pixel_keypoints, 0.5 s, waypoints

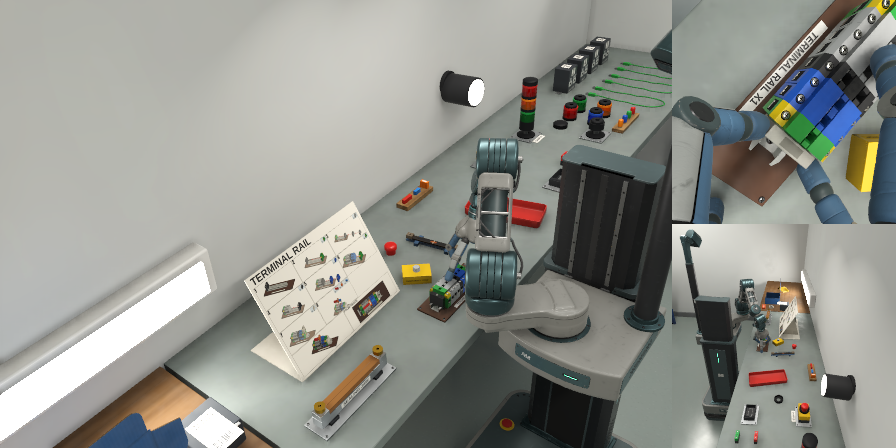R 375 127 1829, -15 92 36, -76 -33 56, 39, tips 0 -29 155, 97 0 156, 0 29 157, -97 0 156. Base. Camera 2015, -9 -82 -56

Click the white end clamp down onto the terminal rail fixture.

R637507500641572496615556504t500487502i518500489m500511500r482500490 B500500500
